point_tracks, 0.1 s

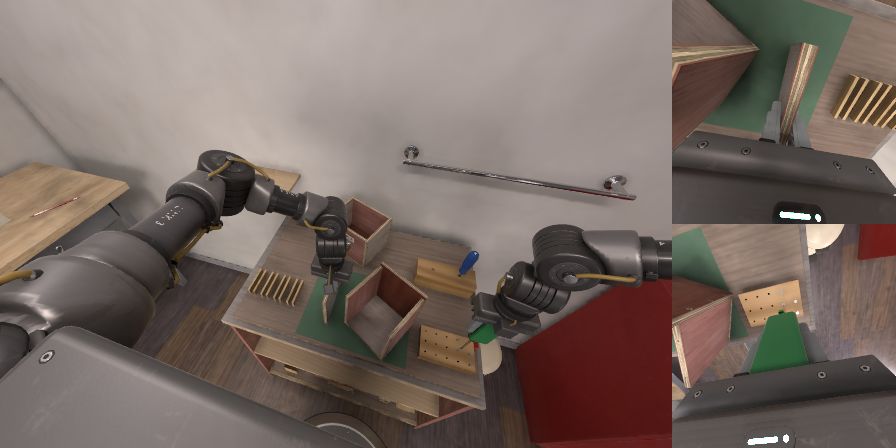R 352 253 589, 0 68 73, 96 21 -20, 42. L -11 192 766, 0 69 73, -96 -21 20, 11. Base. Camera 806, 0 -69 -73
0: (508.3, 307.0, 0.502)
1: (468.6, 325.0, 0.595)
2: (496.3, 332.6, 0.583)
10: (330.8, 262.8, 0.679)
11: (326.7, 283.5, 0.769)
12: (336.1, 286.1, 0.763)
base: (0.000, 0.000, 0.000)

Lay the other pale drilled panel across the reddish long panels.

0: (508.6, 306.7, 0.500)
1: (471.0, 325.3, 0.593)
2: (494.2, 331.7, 0.583)
10: (330.8, 261.7, 0.675)
11: (328.3, 283.1, 0.765)
12: (334.5, 284.8, 0.760)
